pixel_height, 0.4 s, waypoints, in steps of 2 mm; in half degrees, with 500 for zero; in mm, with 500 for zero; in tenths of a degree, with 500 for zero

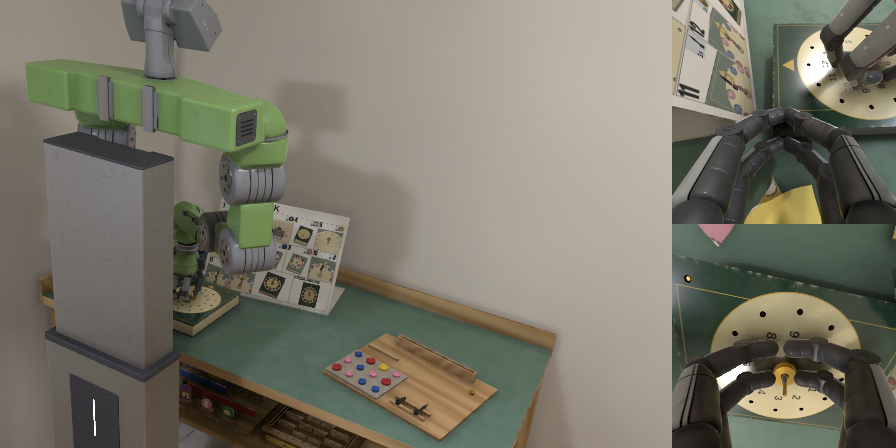R -342 975 1742, 0 100 -1, 23 1 97, 4, tips 18 -12 127, 18 8 125, -18 17 129, -18 -17 129. L -363 976 1873, 62 70 -34, -48 1 -87, 0, tips 19 5 146, 18 -5 145, -18 -5 146, -18 5 146. Base. Camera 1816, 4 37 93, 100 -9 0

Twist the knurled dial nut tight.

R190295421500607499497t500501499i500498498m500487493r500513493 L187277419499500501500t500476485i500532479m500532478r500468478 B501501500
